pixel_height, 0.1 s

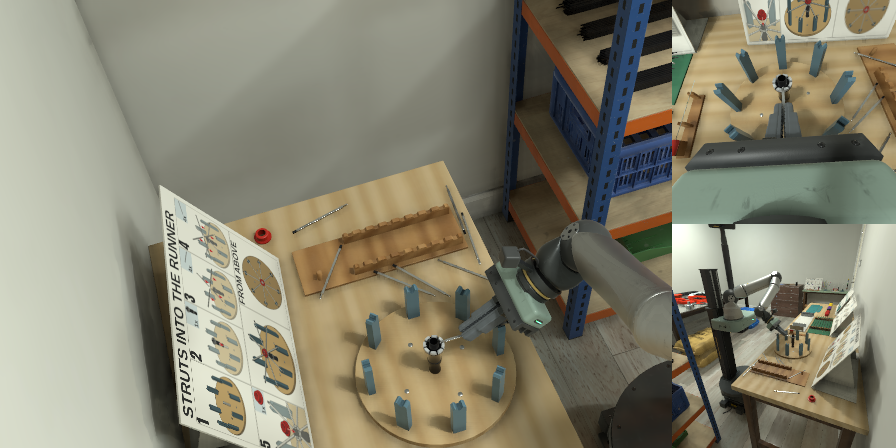R 73 1212 714, -76 61 -22, -27 1 96, 3. Base. Camera 1313, -9 79 61, 99 11 0

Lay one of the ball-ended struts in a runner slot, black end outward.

R469329101500500500497 B500500500
